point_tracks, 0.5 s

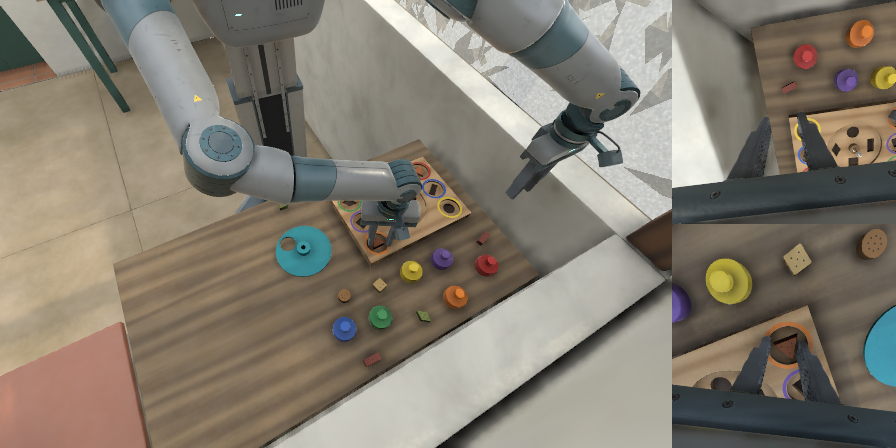R 118 44 859, -4 50 87, -100 -4 -2, 38. L 428 -82 744, -3 49 87, -88 39 -25, 38. Base. Camera 804, 3 -50 -87
0: (386.8, 216.5, 0.755)
1: (389.7, 239.9, 0.860)
2: (368.2, 239.0, 0.859)
10: (550.8, 152.1, 0.640)
11: (509.8, 192.2, 0.737)
12: (528.3, 183.1, 0.751)
base: (0.000, 0.000, 0.000)

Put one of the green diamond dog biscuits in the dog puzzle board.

0: (360.9, 201.3, 0.753)
1: (367.3, 226.9, 0.857)
2: (345.6, 225.8, 0.856)
